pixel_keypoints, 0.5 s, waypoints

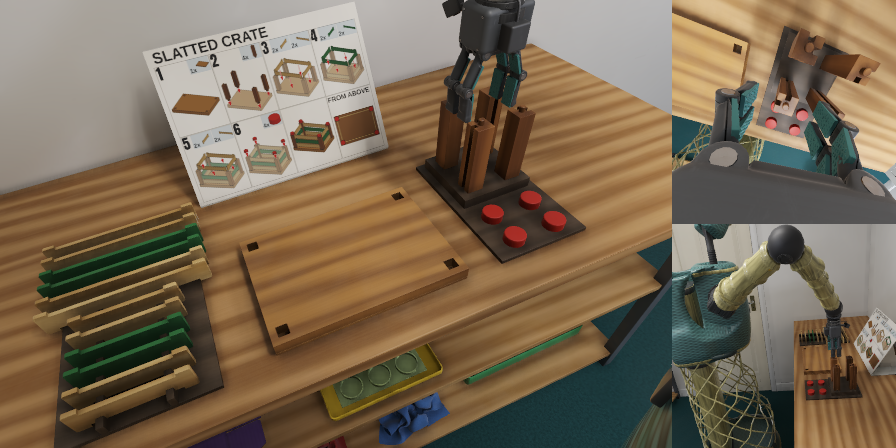R 228 -195 666, 8 70 71, 90 -35 24, 72. Base. Camera 1361, -9 -70 -71

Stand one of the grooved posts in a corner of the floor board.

R661201501627328507667310496 B500500500
